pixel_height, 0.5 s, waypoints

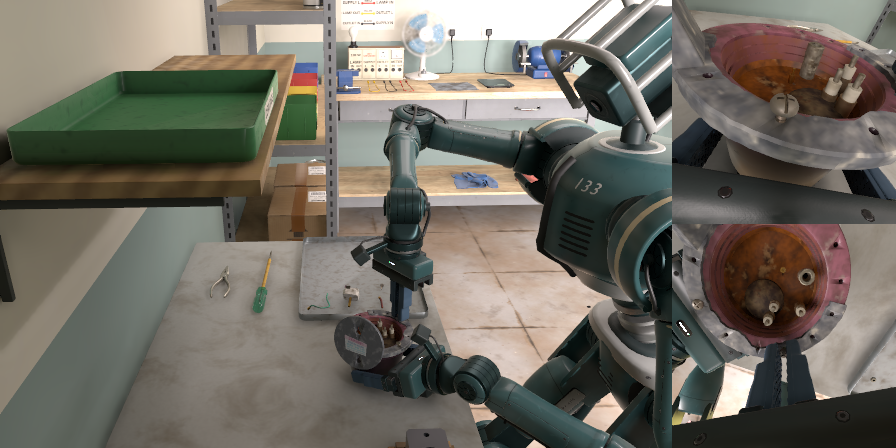R 114 591 971, 0 100 0, -60 0 80, 7. L 69 677 936, -73 28 62, 64 -2 77, 97. Base. Camera 703, 0 39 92, 100 1 0

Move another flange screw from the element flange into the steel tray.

R400300134500499500494 L375363023498500499490 B500500500
